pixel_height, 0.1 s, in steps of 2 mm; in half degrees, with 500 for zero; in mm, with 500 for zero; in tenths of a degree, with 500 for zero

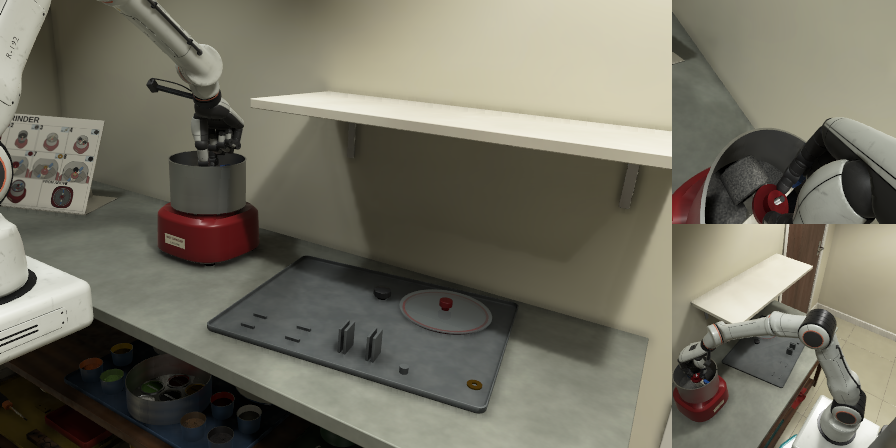R -304 335 1374, -2 100 -2, 12 2 99, 13, tips 22 42 177, 22 90 178, 10 63 89, -14 60 80, -31 59 72. Base. Camera 1355, 2 32 95, 100 -5 0

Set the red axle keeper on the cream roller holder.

R208167509500500500487t500506499i501494499m500499503r499500502l500500502 B500500500
